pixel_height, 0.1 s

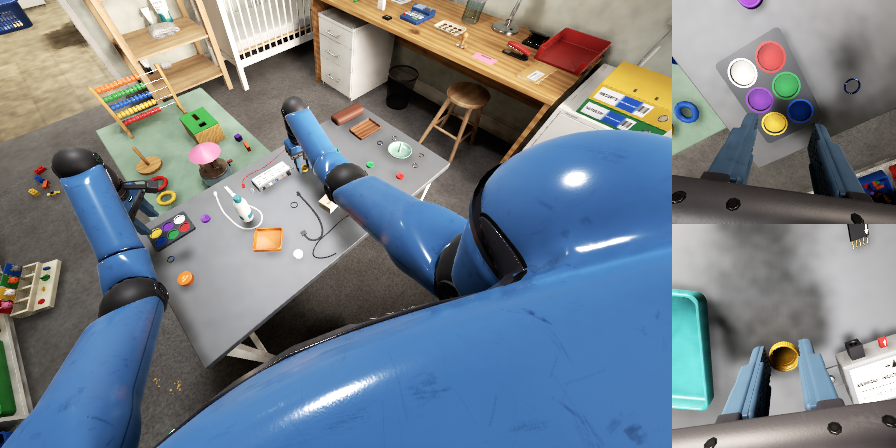R -116 672 650, 0 100 0, -86 0 -50, 29. L -530 606 372, 0 100 0, 5 0 -100, 49. Base. Camera 690, 0 86 52, 100 0 0

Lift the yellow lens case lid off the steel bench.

R303165018500500500493 L147221084 B500500500
